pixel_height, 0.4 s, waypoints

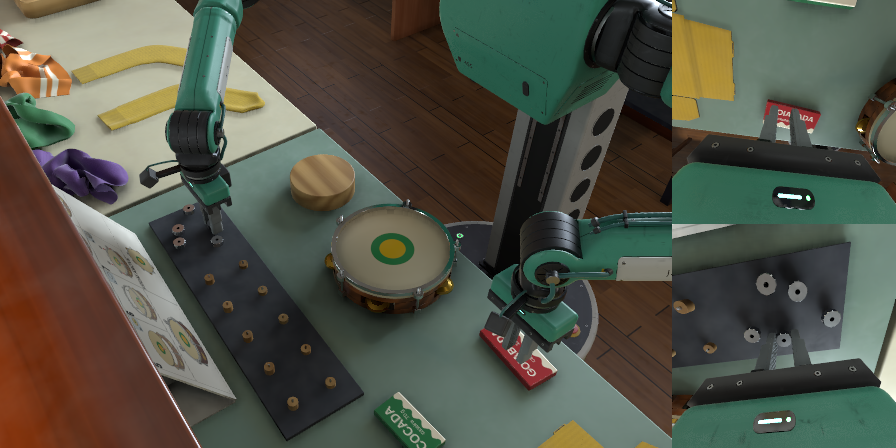R -244 853 861, 0 100 -1, -57 1 82, 21. L 249 785 530, -1 100 0, -57 -1 82, 18. Base. Camera 877, -1 71 71, 100 1 0

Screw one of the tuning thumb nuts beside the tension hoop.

R219205066500495500490 B500500500
